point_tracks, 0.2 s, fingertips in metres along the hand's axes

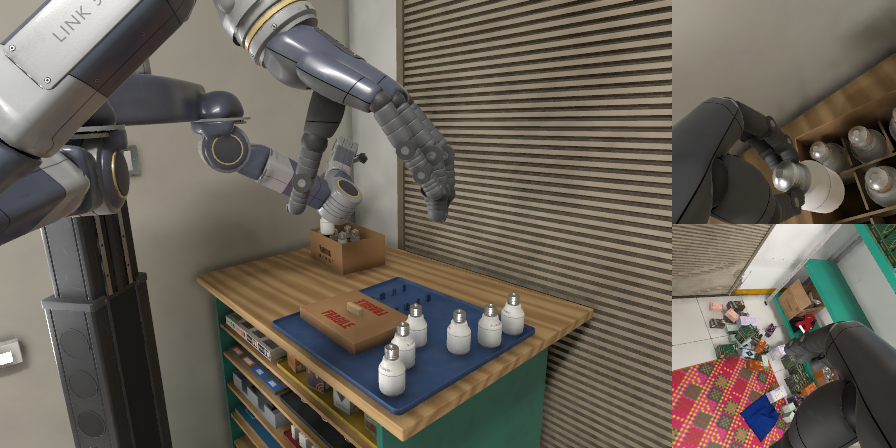R 24 -19 369, 4 97 25, 98 2 -22, 96, tips 15 -12 123, 21 106 124, 4 106 125, -13 107 122, -28 104 102. L -30 -50 1486, 2 97 26, 64 18 -74, 19, tips 14 -30 124, 23 -63 125, 6 -65 125, -10 -43 56, -22 -42 50. Base. Camera 510, -4 -97 -25
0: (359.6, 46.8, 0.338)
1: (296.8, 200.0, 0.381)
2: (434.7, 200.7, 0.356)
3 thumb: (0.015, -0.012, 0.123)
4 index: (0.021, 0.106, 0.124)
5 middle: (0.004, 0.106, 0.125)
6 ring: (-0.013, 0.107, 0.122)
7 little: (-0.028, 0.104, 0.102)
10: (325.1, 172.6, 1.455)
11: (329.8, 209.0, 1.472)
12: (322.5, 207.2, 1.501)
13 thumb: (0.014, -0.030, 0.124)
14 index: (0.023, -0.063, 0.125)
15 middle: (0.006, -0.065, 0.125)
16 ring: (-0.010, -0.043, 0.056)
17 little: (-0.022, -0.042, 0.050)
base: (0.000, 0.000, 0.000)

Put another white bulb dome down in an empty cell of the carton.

0: (359.8, 46.8, 0.339)
1: (297.1, 200.1, 0.381)
2: (435.0, 200.6, 0.356)
10: (326.2, 182.9, 1.464)
11: (329.2, 218.7, 1.486)
12: (324.6, 217.4, 1.504)
13 thumb: (0.015, -0.039, 0.121)
14 index: (0.023, -0.059, 0.124)
15 middle: (0.006, -0.061, 0.124)
16 ring: (-0.010, -0.043, 0.055)
17 little: (-0.021, -0.042, 0.051)
